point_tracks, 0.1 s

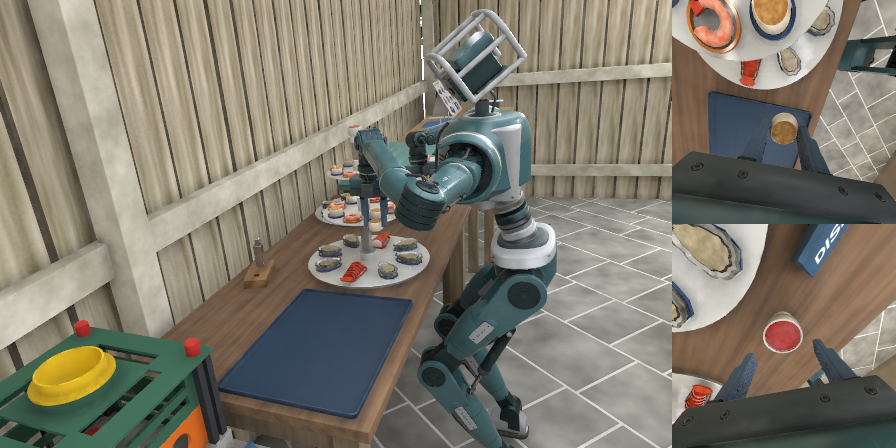R 326 -105 1848, 16 97 18, 92 -21 34, 78. L 103 -8 1288, 10 93 34, 92 5 -40, 37. Base. Camera 1446, -10 -93 -35
0: (418.2, 162.8, 1.826)
1: (411.0, 197.3, 1.832)
2: (433.5, 192.2, 1.865)
10: (371.1, 175.4, 1.246)
11: (384.9, 220.6, 1.276)
12: (364.2, 219.6, 1.299)
base: (0.000, 0.000, 0.000)

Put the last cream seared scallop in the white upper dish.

0: (418.3, 162.8, 1.827)
1: (411.0, 197.3, 1.832)
2: (433.5, 192.2, 1.865)
10: (373.4, 163.2, 1.284)
11: (386.7, 207.1, 1.316)
12: (367.0, 206.5, 1.336)
